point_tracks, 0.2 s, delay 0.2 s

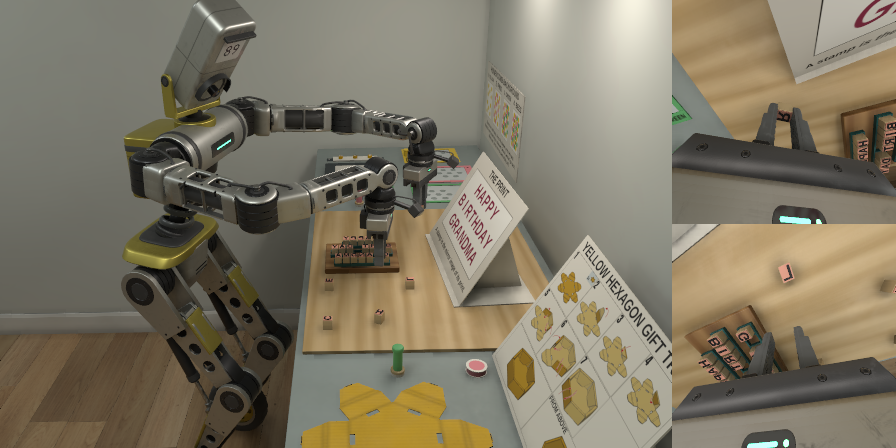R 102 77 1504, 3 90 43, -19 43 -89, 28. L 224 -49 1739, 3 90 43, -53 38 -76, 19. Base. Camera 790, -3 -90 -43
0: (379.2, 208.8, 1.453)
1: (380.4, 251.3, 1.526)
2: (377.8, 261.1, 1.483)
10: (419.9, 162.7, 1.687)
11: (415.6, 207.5, 1.724)
12: (421.9, 202.2, 1.754)
base: (0.000, 0.000, 0.000)

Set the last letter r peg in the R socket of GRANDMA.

0: (378.8, 233.0, 1.345)
1: (382.3, 277.6, 1.417)
2: (375.2, 288.5, 1.376)
10: (407.9, 171.7, 1.630)
11: (400.5, 215.8, 1.679)
12: (413.2, 214.3, 1.685)
